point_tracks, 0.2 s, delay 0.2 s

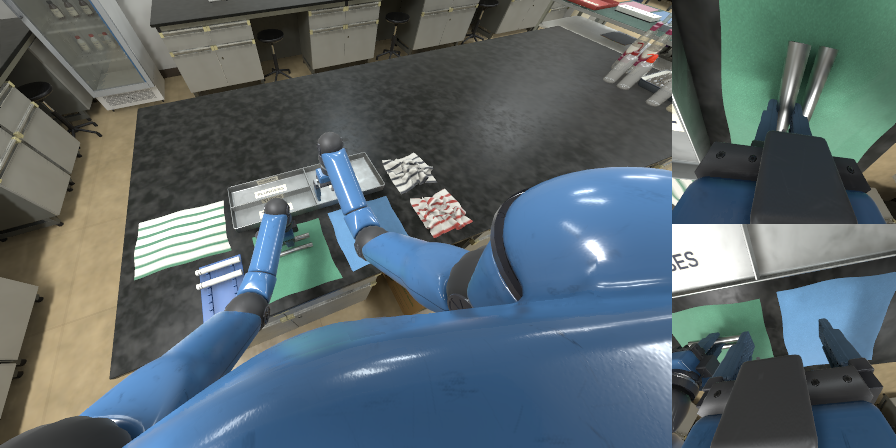R -18 -120 860, 0 52 86, 93 -31 19, 94. L -187 69 905, 0 52 86, 35 80 -48, 21. Base. Head -21 59. Camera 1625, 0 -51 -86
0: (329.8, 169.2, 0.757)
1: (316.3, 196.1, 0.849)
2: (344.1, 187.6, 0.871)
10: (282.6, 225.0, 0.802)
11: (289.9, 244.5, 0.895)
12: (287.3, 235.9, 0.915)
base: (0.000, 0.000, 0.000)
head: (-0.372, 1.030)

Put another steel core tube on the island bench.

0: (329.8, 169.2, 0.757)
1: (316.4, 196.0, 0.850)
2: (344.1, 187.6, 0.871)
10: (284.1, 227.9, 0.818)
11: (290.9, 245.9, 0.913)
12: (288.8, 238.9, 0.930)
